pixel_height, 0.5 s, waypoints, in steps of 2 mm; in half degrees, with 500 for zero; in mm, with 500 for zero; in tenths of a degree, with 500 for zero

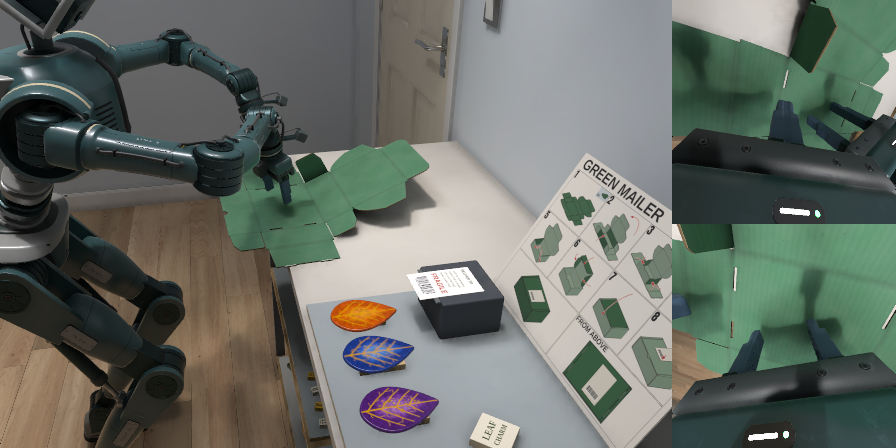R -144 665 1345, 10 96 25, 65 13 -75, 62. L -165 631 1462, 36 88 -30, 25 -40 -88, 0. Base. Camera 1479, 0 49 87, 100 0 0

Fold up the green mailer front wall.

R283193406504533517438 L230176414500500500500 B500500500
